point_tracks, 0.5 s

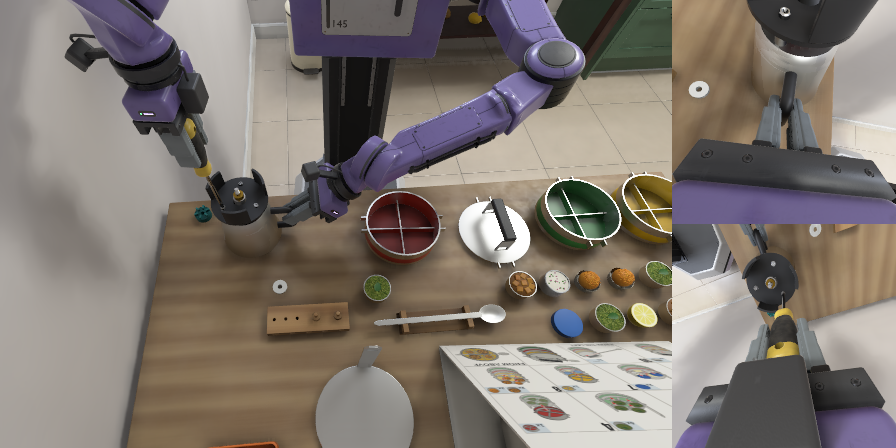R -205 -108 509, 0 50 87, -5 86 -50, 33. L -90 -20 716, -77 39 51, -11 -86 50, 14. Base. Camera 674, 1 -50 -87
0: (154.5, 74.1, 0.405)
1: (195.7, 133.1, 0.522)
2: (186.3, 161.2, 0.496)
10: (336.0, 186.2, 0.655)
11: (289.5, 205.9, 0.725)
12: (290.4, 220.1, 0.708)
base: (0.000, 0.000, 0.000)

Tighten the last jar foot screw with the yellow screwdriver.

0: (156.7, 76.4, 0.407)
1: (207.7, 146.1, 0.513)
2: (176.9, 150.0, 0.509)
10: (336.1, 186.3, 0.656)
11: (289.8, 208.7, 0.722)
12: (290.3, 217.2, 0.712)
